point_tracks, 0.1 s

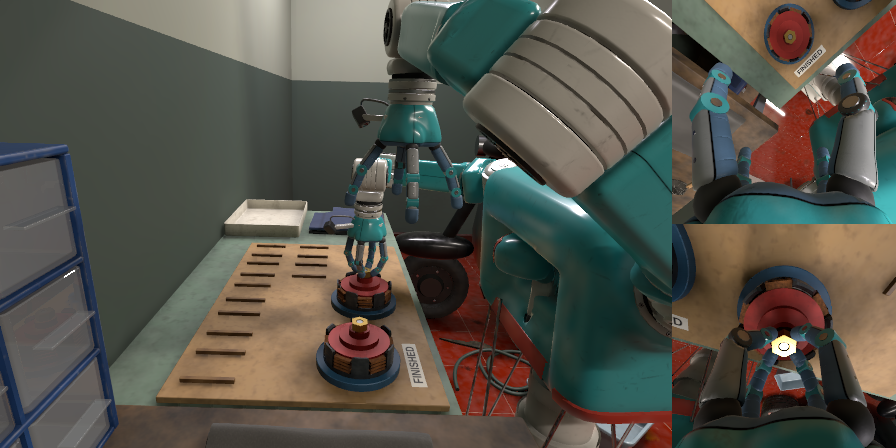R 65 101 884, -3 95 30, 41 -26 87, 25, tips 0 -19 124, 19 0 124, 0 19 124, -19 0 124. L 93 -33 541, -2 95 31, 3 -31 95, 126, tips 0 73 123, 73 0 123, 0 -73 123, -73 0 123. Base. Camera 1223, 2 -95 -31
0: (366.8, 217.0, 0.848)
1: (360.6, 271.7, 0.865)
2: (367.4, 264.6, 0.904)
3: (0.000, -0.019, 0.124)
4: (0.019, 0.000, 0.124)
5: (0.000, 0.019, 0.124)
6: (-0.019, 0.000, 0.124)
10: (409.4, 107.9, 0.504)
11: (395.9, 187.1, 0.610)
12: (410.7, 213.7, 0.471)
13: (0.000, 0.073, 0.123)
14: (0.073, 0.000, 0.123)
15: (0.000, -0.073, 0.123)
16: (-0.073, 0.000, 0.123)
base: (0.000, 0.000, 0.000)

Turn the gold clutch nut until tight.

0: (366.6, 217.1, 0.849)
1: (361.1, 270.2, 0.874)
2: (366.8, 266.1, 0.896)
3: (0.000, -0.005, 0.116)
4: (-0.001, 0.000, 0.113)
5: (0.000, 0.000, 0.113)
6: (0.002, 0.000, 0.112)
10: (409.4, 107.9, 0.504)
11: (395.9, 187.1, 0.611)
12: (410.7, 213.6, 0.471)
